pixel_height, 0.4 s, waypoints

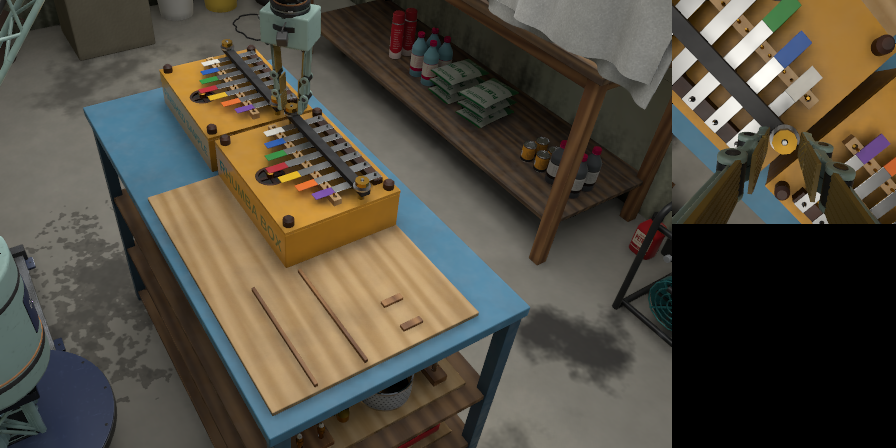R -80 889 1399, 0 100 0, -94 0 34, 39. Base. Camera 1072, 2 68 73, 100 -3 0

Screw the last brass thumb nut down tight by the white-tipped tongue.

R291100184500424500500 B500500500
